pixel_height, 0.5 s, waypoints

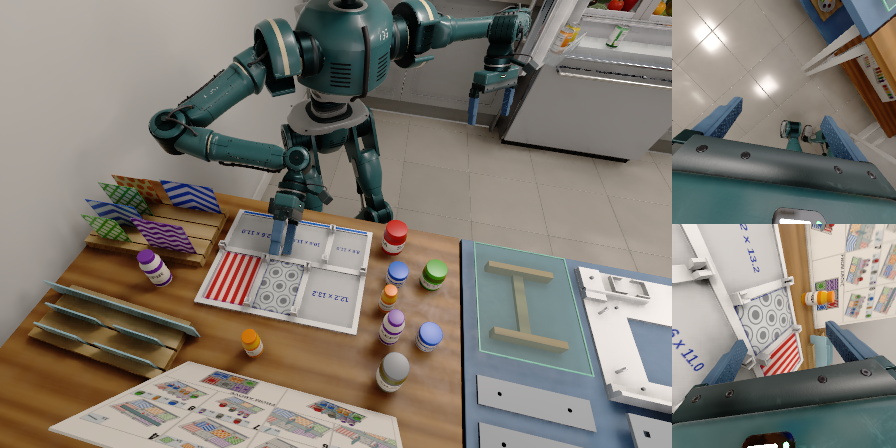R -104 637 426, -16 57 -81, -11 -82 -56, 110. L 445 526 814, 13 95 -27, -90 0 -43, 110. Base. Camera 710, 3 78 62, 100 -3 0

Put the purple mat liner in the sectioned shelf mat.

R267235122513500498500 L488115185501500500500 B500500500
